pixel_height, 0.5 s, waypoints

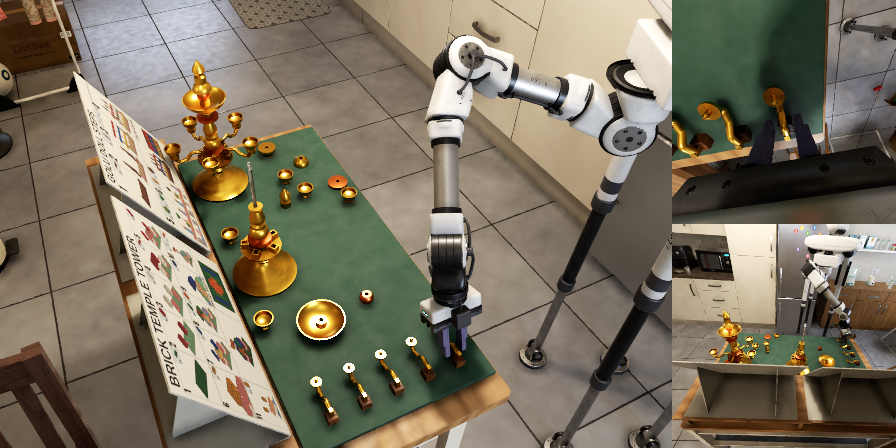R 224 1015 665, 13 95 -28, 90 0 43, 27. Base. Camera 1058, -1 71 71, 100 1 0

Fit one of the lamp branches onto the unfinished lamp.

R454343053500500500473 B500500500
